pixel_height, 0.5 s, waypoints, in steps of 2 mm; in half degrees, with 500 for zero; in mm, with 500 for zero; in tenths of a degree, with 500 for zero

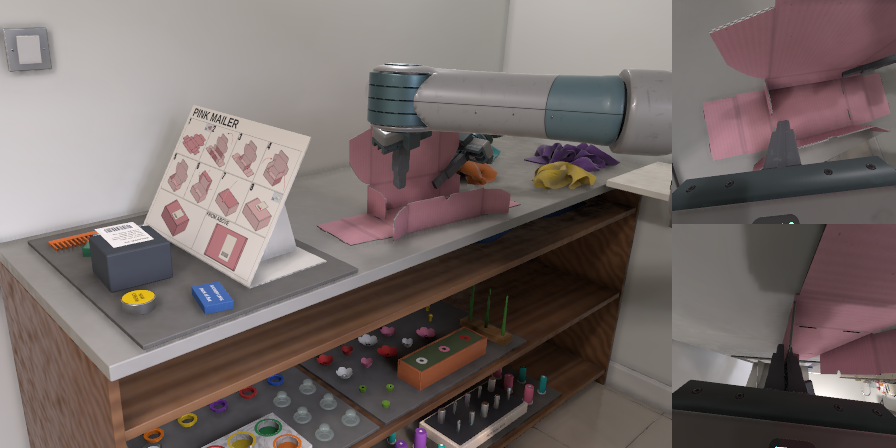R 273 491 1637, -68 54 -49, 56 -5 -83, 2. L 155 429 1429, 4 92 39, 85 -23 47, 0. Base. Camera 1381, 1 35 94, 100 -2 0

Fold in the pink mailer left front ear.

R434182444501500500498 L411206466484500492500 B500500500
